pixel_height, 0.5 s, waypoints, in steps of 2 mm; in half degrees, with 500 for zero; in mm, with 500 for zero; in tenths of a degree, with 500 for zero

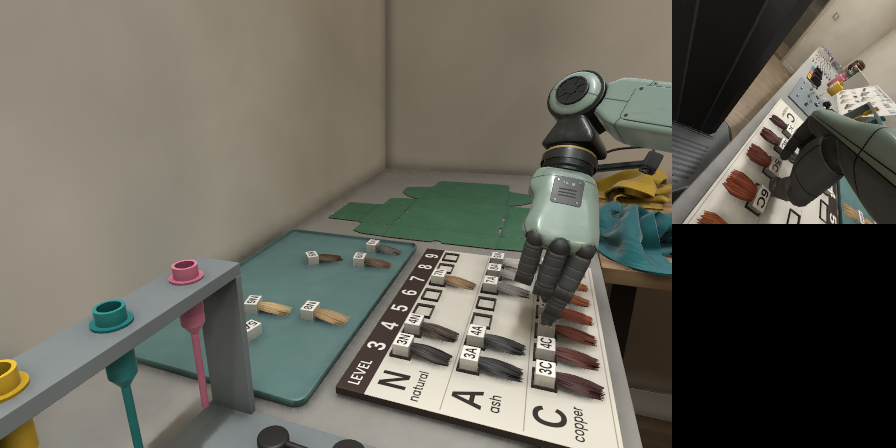R 265 293 534, -12 99 9, -40 4 -92, 18, tips 20 30 149, 20 82 150, 8 53 85, -14 49 77. Base. Camera 1149, -1 32 95, 100 3 0

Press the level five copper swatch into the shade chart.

R550310416505500497499t500500500i500500500m500500505r500500501
